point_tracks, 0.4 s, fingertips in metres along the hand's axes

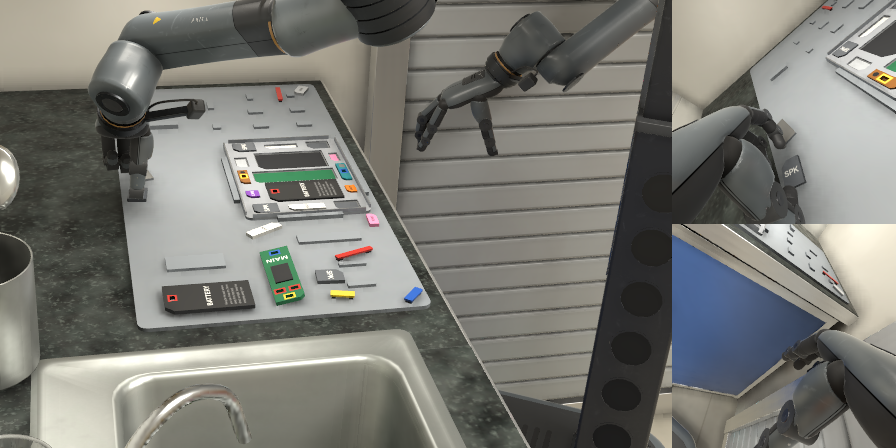R 206 -134 1900, -5 88 48, -99 -12 11, 96, tips 17 -13 122, 29 106 123, 6 107 125, -18 107 121. L -277 -53 1545, -5 88 47, 24 47 -85, 28, tips 17 -16 108, 27 -77 109, 6 -44 75, -13 -40 66. Camera 1546, 5 -88 -48
0: (463.5, 77.6, 1.842)
1: (490.4, 147.7, 1.893)
2: (422.1, 140.2, 1.906)
3 thumb: (0.017, -0.013, 0.122)
4 index: (0.029, 0.106, 0.123)
5 middle: (0.006, 0.107, 0.125)
6 ring: (-0.018, 0.107, 0.121)
10: (131.7, 103.7, 1.488)
11: (136.0, 192.3, 1.525)
12: (132.9, 177.0, 1.565)
13 thumb: (0.017, -0.016, 0.108)
14 index: (0.027, -0.077, 0.109)
15 middle: (0.006, -0.044, 0.075)
16 ring: (-0.013, -0.040, 0.066)

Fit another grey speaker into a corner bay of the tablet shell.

0: (463.3, 77.6, 1.843)
1: (490.3, 147.7, 1.894)
2: (422.0, 140.3, 1.907)
4 index: (0.029, 0.106, 0.124)
10: (132.1, 113.8, 1.496)
11: (136.0, 200.1, 1.537)
12: (133.6, 187.8, 1.569)
13 thumb: (0.017, -0.022, 0.107)
14 index: (0.025, -0.068, 0.109)
15 middle: (0.006, -0.044, 0.074)
16 ring: (-0.013, -0.040, 0.067)
